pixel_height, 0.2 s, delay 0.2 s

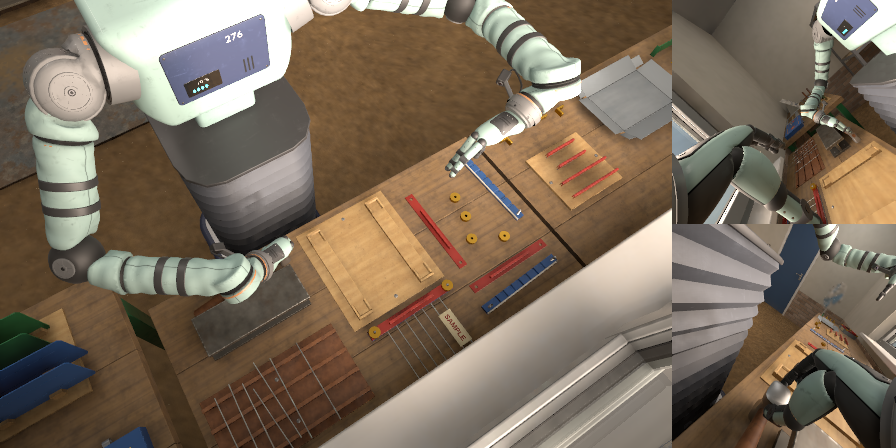R -129 938 374, -8 96 27, 80 -10 59, 13, tips 13 21 104, 13 56 105, 5 36 55. L 239 707 465, -37 90 -23, 67 43 60, 81, tips 13 11 103, 18 -86 105, 3 -90 105. Base. Camera 1001, 0 90 43, 100 0 0

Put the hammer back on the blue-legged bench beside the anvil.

R277248063497500499487t502517495i503484494m500501498 L463160293t500500500i500496499m500500500 B500500500
